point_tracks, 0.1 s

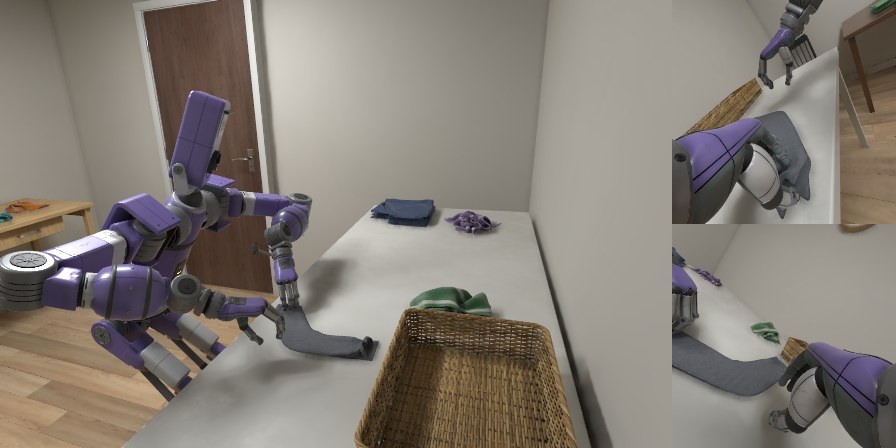R -162 266 984, 45 84 32, 88 -47 -1, 36, tips 15 21 125, 21 72 125, 4 73 125, -13 73 121. L -154 243 1241, 8 98 18, -28 -15 95, 31, tips 15 -20 125, 21 -65 126, 4 -66 126, -12 -68 122. Base. Camera 1393, -5 -95 -30
0: (241.9, 294.5, 0.945)
1: (257.4, 338.8, 0.984)
2: (278.0, 327.9, 0.983)
3: (0.015, 0.021, 0.125)
4: (0.021, 0.072, 0.125)
5: (0.004, 0.073, 0.125)
6: (-0.013, 0.073, 0.121)
10: (280.0, 264.7, 1.220)
11: (283.0, 300.0, 1.265)
12: (285.6, 305.5, 1.217)
13: (0.015, -0.020, 0.125)
14: (0.021, -0.065, 0.126)
15: (0.004, -0.066, 0.126)
16: (-0.012, -0.068, 0.122)
base: (0.000, 0.000, 0.000)

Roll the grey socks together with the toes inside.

0: (242.1, 294.6, 0.945)
1: (257.4, 338.9, 0.984)
2: (278.2, 328.0, 0.983)
6: (-0.013, 0.073, 0.122)
10: (280.3, 265.6, 1.219)
11: (283.8, 301.5, 1.258)
12: (285.9, 305.8, 1.220)
13: (0.015, -0.026, 0.125)
14: (0.021, -0.058, 0.126)
15: (0.004, -0.060, 0.126)
16: (-0.012, -0.063, 0.122)
